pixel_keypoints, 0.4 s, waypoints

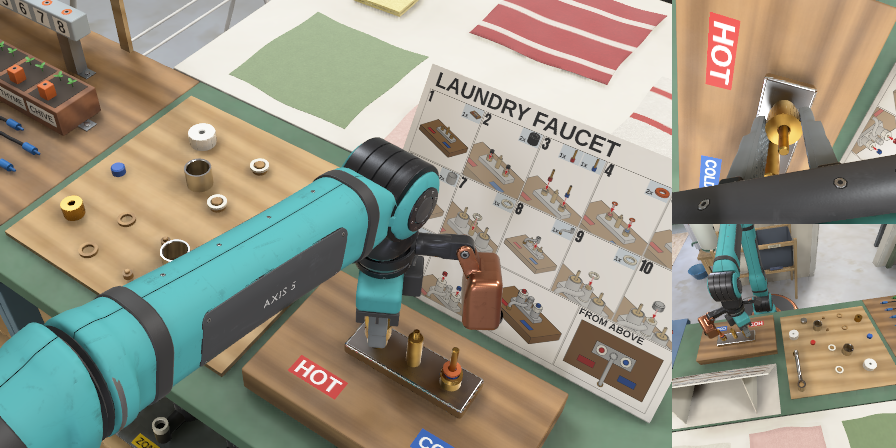R 51 120 965, 0 69 72, 12 -72 68, 31. Camera 873, 0 -69 -72

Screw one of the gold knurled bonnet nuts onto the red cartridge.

R546550501525657513556642488
